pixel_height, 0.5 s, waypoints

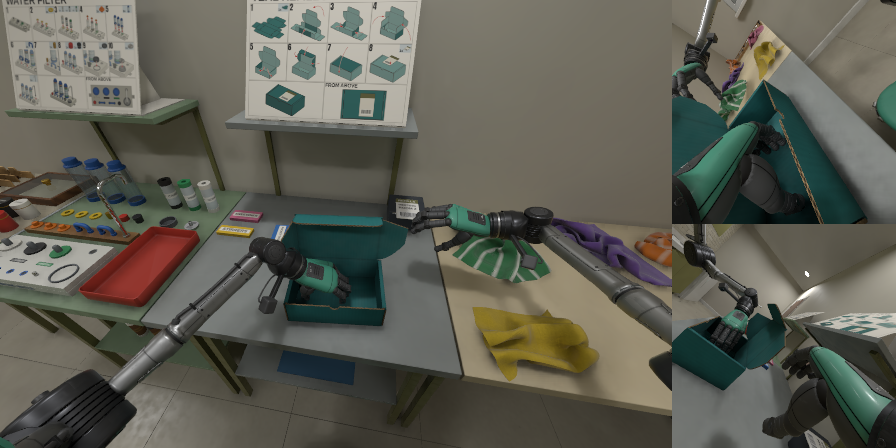R 232 423 456, -59 76 27, -77 -63 11, 76, tips 15 1 125, 21 92 125, 4 92 125, -13 92 122, -27 94 107. L -31 543 363, 2 98 21, -100 1 7, 75, tips 15 -1 124, 20 -92 125, 4 -92 125, -13 -93 122, -27 -93 108. Base. Head 4 38. Camera 560, 0 64 77, 100 0 0

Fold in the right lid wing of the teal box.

R413237135500501499500t500500500m500500500r500500499 L323299007500500501499t501499500i502500501m500500500r500500500l500498500 B500500500
